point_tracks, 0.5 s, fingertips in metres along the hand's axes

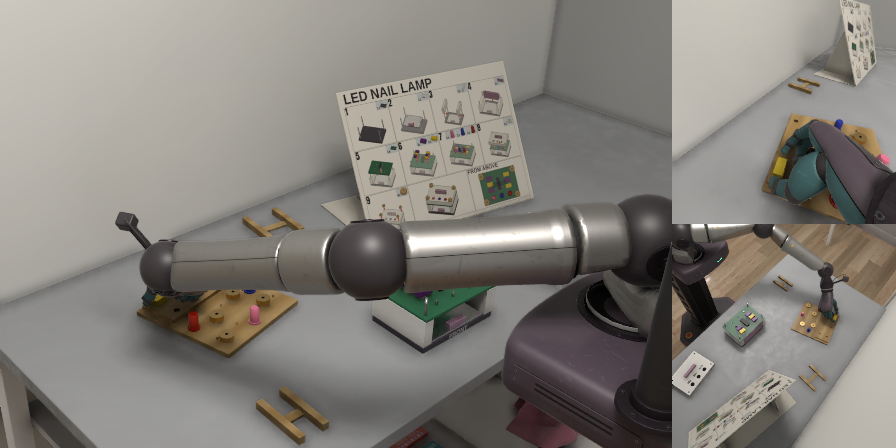R -296 116 1512, -51 53 67, 55 -40 73, 23, tips 15 20 124, 15 73 125, 6 43 74, -10 40 66, -21 39 59. Base. Camera 891, 3 -87 -49
0: (187.7, 255.6, 1.431)
1: (150.1, 297.7, 1.496)
2: (167.8, 286.1, 1.527)
3 thumb: (0.015, 0.020, 0.124)
4 index: (0.015, 0.073, 0.125)
5 middle: (0.006, 0.043, 0.074)
6 ring: (-0.010, 0.040, 0.066)
7 little: (-0.021, 0.039, 0.059)
base: (0.000, 0.000, 0.000)

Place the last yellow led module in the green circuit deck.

0: (187.5, 258.6, 1.433)
1: (151.3, 299.5, 1.501)
2: (166.2, 289.8, 1.527)
3 thumb: (0.015, 0.025, 0.124)
4 index: (0.015, 0.069, 0.125)
5 middle: (0.006, 0.044, 0.075)
